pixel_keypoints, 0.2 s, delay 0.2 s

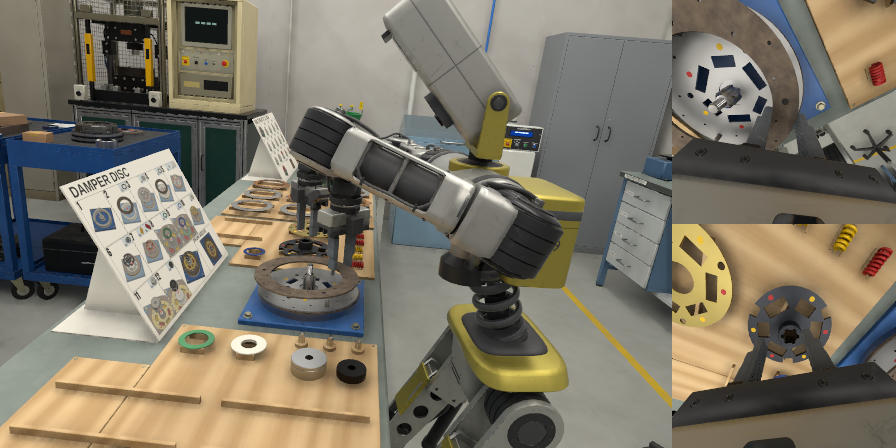R -77 12 1239, -8 95 30, 59 29 -76, 50. L 10 84 1028, -8 95 29, 76 -13 63, 33. Base. Camera 457, 8 -95 -30

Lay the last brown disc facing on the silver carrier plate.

R473439500463499500477511500 L510480512511555510497561515
